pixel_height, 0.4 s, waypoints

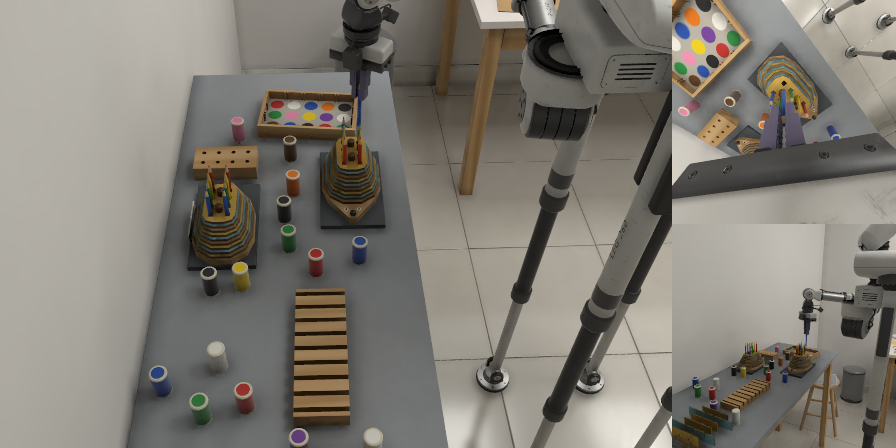R 47 812 1142, 0 100 1, 88 0 -48, 6. Base. Camera 1032, 0 72 69, 100 0 0

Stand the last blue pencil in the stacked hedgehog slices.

R358106184500500500501 B500500500
